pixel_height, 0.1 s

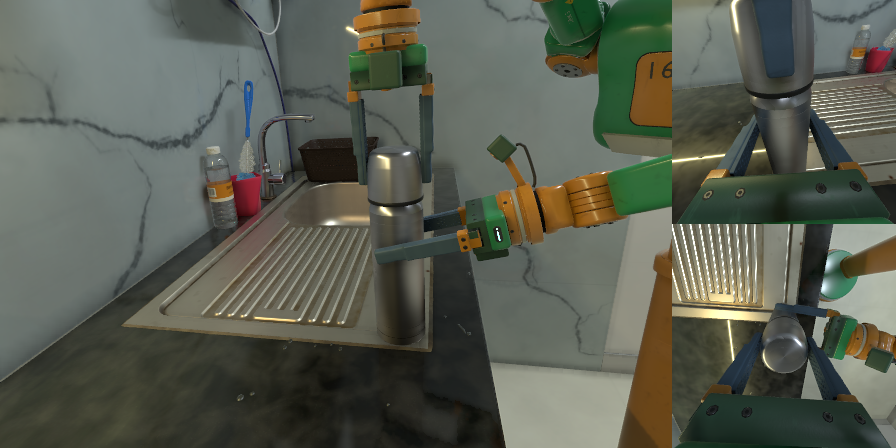R 62 115 472, 3 100 0, 97 -3 -24, 63. L 54 206 471, -93 26 27, 28 0 96, 64. Camera 342, -3 35 94, 100 7 0

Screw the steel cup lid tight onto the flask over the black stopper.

R393172226500510500490 L389241137501502500490
